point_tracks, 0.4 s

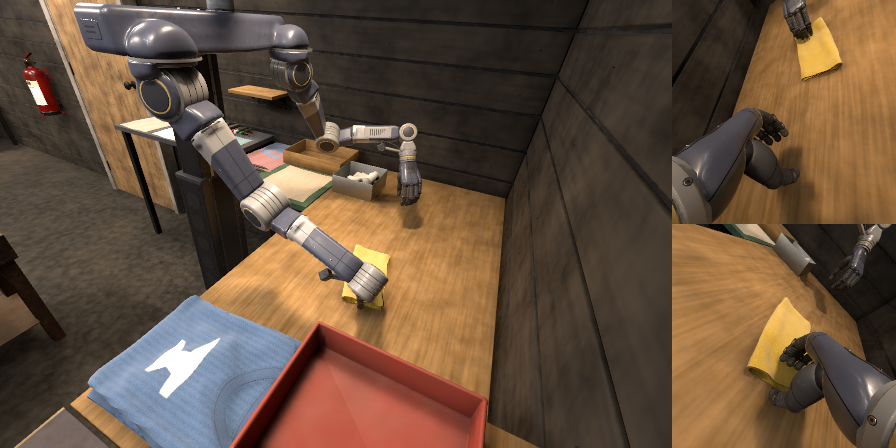R 75 207 870, -2 76 65, 23 -63 74, 47, tips 15 16 124, 21 78 125, 4 78 126, -13 78 122, -27 80 109. L 253 -101 1174, -6 78 63, -13 -63 77, 51, tips 15 -14 124, 22 -80 125, 4 -80 126, -13 -80 121, -28 -82 110. Base. Camera 1469, 5 -83 -55
0: (364.9, 267.6, 0.792)
1: (359.2, 305.3, 0.845)
2: (363.2, 286.4, 0.895)
3: (0.015, 0.016, 0.124)
4: (0.021, 0.078, 0.125)
5: (0.004, 0.078, 0.126)
6: (-0.013, 0.078, 0.122)
7: (-0.027, 0.080, 0.109)
10: (407.1, 169.1, 1.099)
11: (397.9, 191.7, 1.202)
12: (403.4, 202.1, 1.147)
13: (0.015, -0.014, 0.124)
14: (0.022, -0.080, 0.125)
15: (0.004, -0.080, 0.126)
16: (-0.013, -0.080, 0.121)
17: (-0.028, -0.082, 0.110)
base: (0.000, 0.000, 0.000)

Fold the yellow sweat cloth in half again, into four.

0: (364.9, 268.1, 0.794)
1: (359.6, 303.3, 0.853)
2: (362.7, 288.7, 0.891)
3: (0.016, 0.030, 0.122)
4: (0.021, 0.071, 0.125)
5: (0.004, 0.074, 0.125)
6: (-0.013, 0.072, 0.122)
7: (-0.027, 0.074, 0.109)
10: (407.2, 169.2, 1.099)
11: (398.0, 191.7, 1.202)
12: (403.5, 202.1, 1.147)
14: (0.021, -0.079, 0.125)
